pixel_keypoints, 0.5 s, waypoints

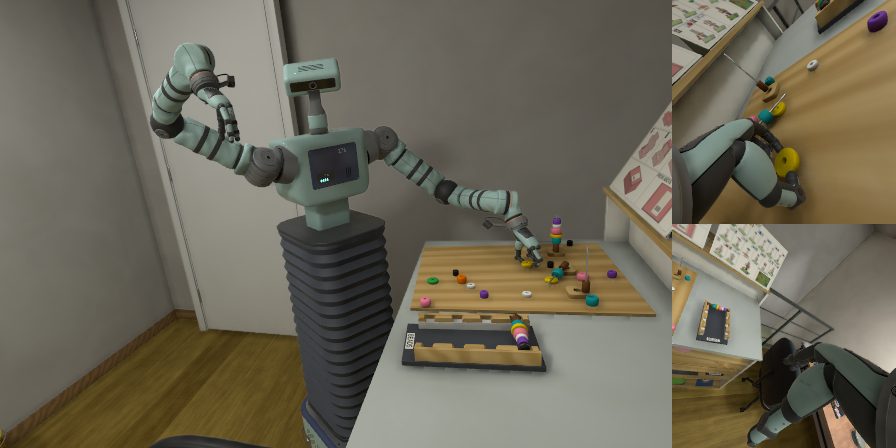R -244 -197 942, 13 95 29, 51 18 -84, 81, tips 13 -10 103, 18 89 104, 3 90 105. L 576 125 1249, 13 95 29, -41 -21 88, 17, tips 14 -18 91, 14 -59 91, 5 -37 53. Base. Camera 565, -13 -95 -29

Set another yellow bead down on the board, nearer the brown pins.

R381286500 L690507501684561504696568498t500503500i500497500m500501500 B500500500
